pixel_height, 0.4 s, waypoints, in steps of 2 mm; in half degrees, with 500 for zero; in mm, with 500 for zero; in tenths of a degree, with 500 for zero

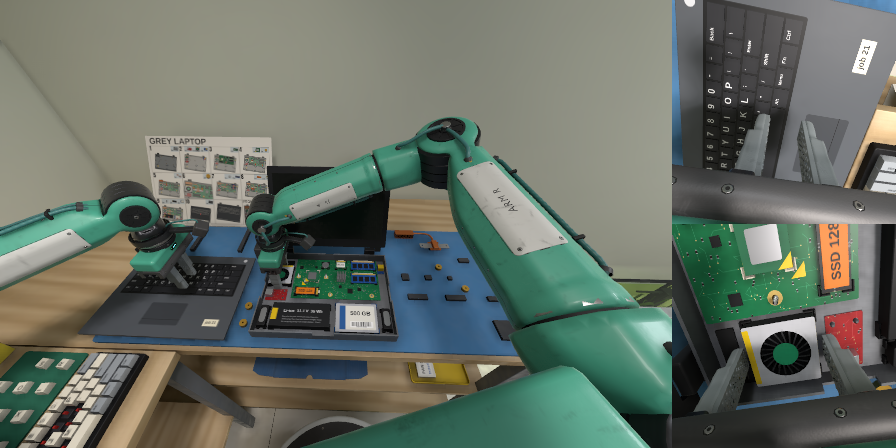R -151 513 374, 0 100 0, -3 0 -100, 68. L -352 445 313, 1 100 0, -4 0 -100, 26. Base. Camera 1341, 0 66 75, 100 0 0

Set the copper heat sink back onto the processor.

R283262438500499500460 L185276448500500500500 B500500500
